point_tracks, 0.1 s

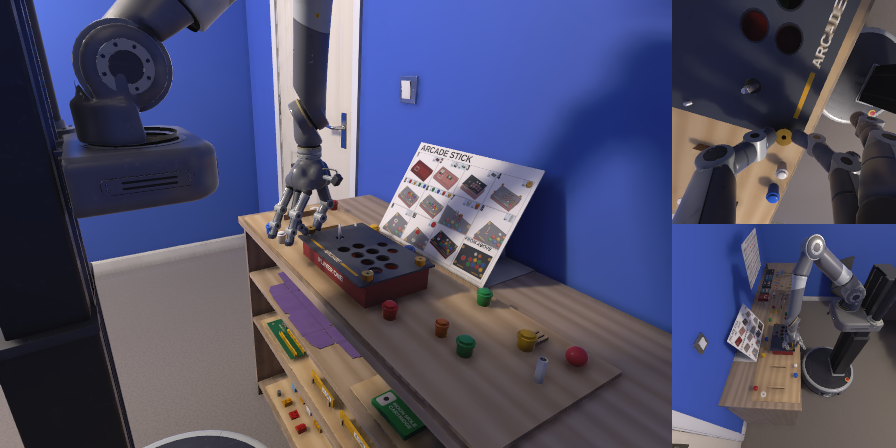R -65 2 1034, -1 93 37, -71 26 -66, 18, tips 0 -22 175, 30 95 176, 0 19 178, -30 99 175. Base. Camera 477, 1 -93 -36
0: (308.9, 178.9, 0.990)
1: (315.2, 222.0, 1.046)
2: (304.1, 225.8, 1.021)
3: (0.000, -0.022, 0.175)
4: (0.030, 0.095, 0.176)
5: (0.000, 0.019, 0.178)
6: (-0.030, 0.099, 0.175)
base: (0.000, 0.000, 0.000)

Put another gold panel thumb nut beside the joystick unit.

0: (308.9, 179.7, 0.990)
1: (313.0, 223.5, 1.042)
2: (306.4, 225.8, 1.027)
3: (0.000, -0.016, 0.174)
4: (0.030, 0.094, 0.176)
5: (0.000, 0.009, 0.174)
